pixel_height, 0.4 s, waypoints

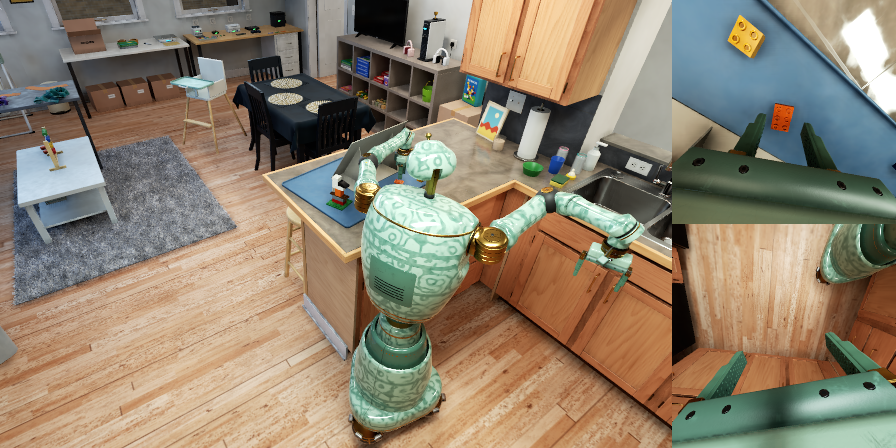R 858 917 919, 0 100 0, -80 0 59, 110. L 353 1037 1817, 1 100 0, -41 0 -91, 50. Base. Camera 1098, 0 60 80, 100 0 0

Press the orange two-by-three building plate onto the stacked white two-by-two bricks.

R595278180 L400178025502497500500 B500500500
